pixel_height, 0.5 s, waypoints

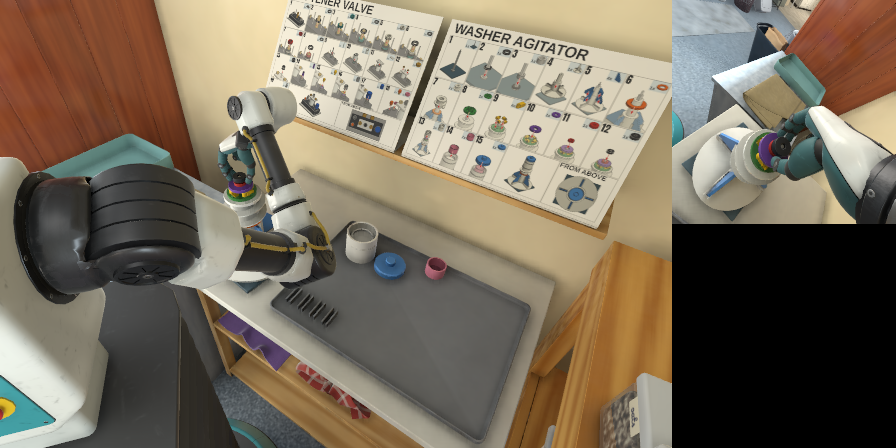R -213 542 739, 1 100 0, -93 0 37, 31, tips 15 26 125, 24 72 126, 7 71 125, -10 40 66, -21 39 59. Base. Camera 820, 2 68 73, 100 -3 0

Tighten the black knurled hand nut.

R240176278500557501486t501514497i499494499m499495499r500500500l500500500 B500500500
